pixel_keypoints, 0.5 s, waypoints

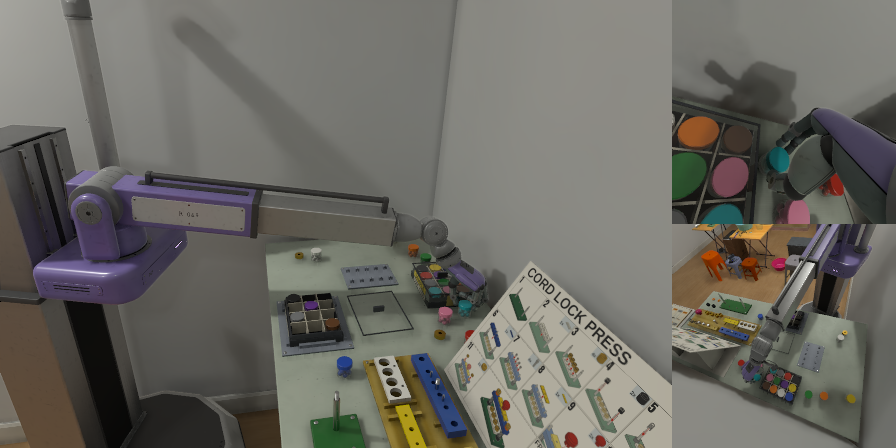R 348 210 1197, -1 90 43, 94 16 -30, 33, tips 15 21 122, 24 70 123, 6 68 123, -8 31 78, -18 32 70. Base. Camera 1539, 1 -90 -43

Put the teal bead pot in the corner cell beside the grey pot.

R635553496622610494635613498t501515497i499491499m500493498r500499496l501500497 B500500500
